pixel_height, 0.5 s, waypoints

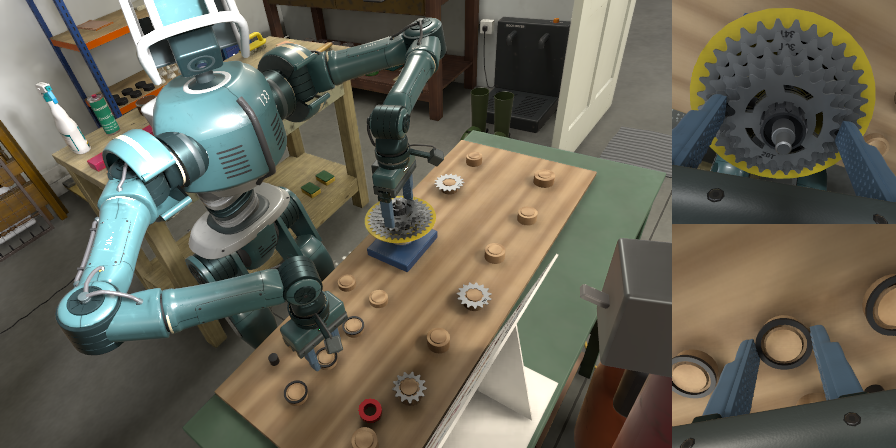R -146 739 494, 1 100 0, -74 1 -67, 42. L 29 645 778, 1 100 -1, -49 0 -87, 88. Base. Camera 774, -11 65 75, 99 17 0

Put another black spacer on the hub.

R324346049500500500493 L398207130500500500504 B500500500
